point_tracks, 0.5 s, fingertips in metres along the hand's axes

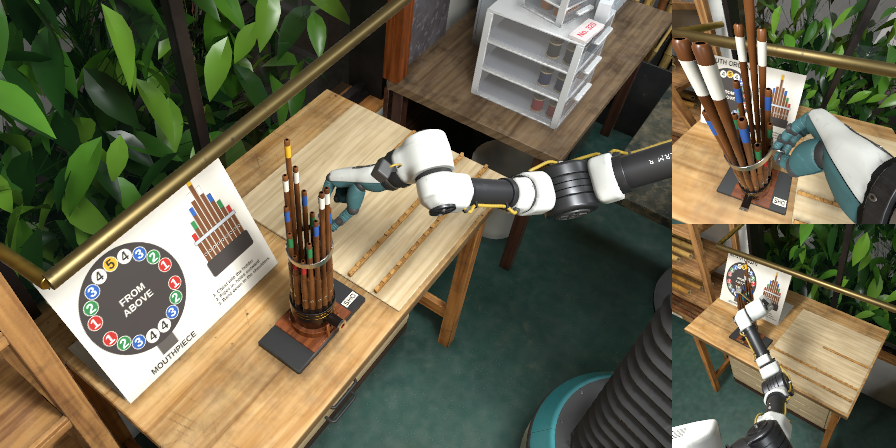R -9 -4 1138, -36 82 44, -76 -53 38, 0, tips 15 39 124, 24 54 125, 6 53 125, -10 43 56, -22 41 51. Base. Camera 1136, 0 -65 -76
0: (355.0, 162.8, 1.085)
1: (334.1, 223.7, 1.134)
2: (325.7, 217.7, 1.142)
3 thumb: (0.015, 0.039, 0.124)
4 index: (0.024, 0.054, 0.125)
5 middle: (0.006, 0.053, 0.125)
6 ring: (-0.010, 0.043, 0.056)
7 little: (-0.022, 0.041, 0.051)
base: (0.000, 0.000, 0.000)

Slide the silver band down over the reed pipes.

0: (357.8, 169.8, 1.107)
1: (334.2, 229.8, 1.149)
2: (325.9, 223.9, 1.157)
3 thumb: (0.016, 0.049, 0.120)
4 index: (0.022, 0.048, 0.123)
5 middle: (0.006, 0.048, 0.123)
7 little: (-0.021, 0.041, 0.051)
